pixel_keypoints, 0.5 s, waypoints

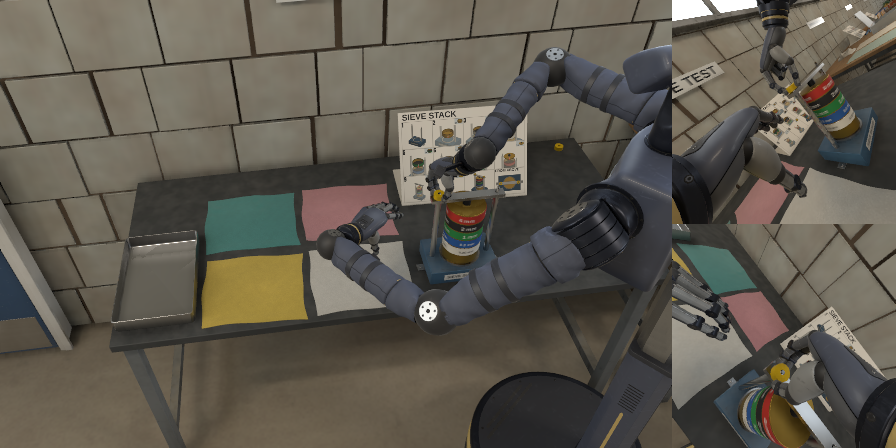R 274 -80 1579, 2 72 69, -50 -59 64, 21, tips 14 27 124, 24 63 125, 6 63 125, -11 43 56, -22 42 51. L 135 22 1568, 41 29 87, -52 85 -4, 96, tips 15 12 123, 21 -106 124, 4 -106 125, -13 -107 122, -28 -104 102. Base. Camera 1324, -3 -72 -69

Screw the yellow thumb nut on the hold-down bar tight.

R606399499607461498596445501t500496500i500504500m500505500r500499500l500500500 L534491500i500500500m500500500 B500500500
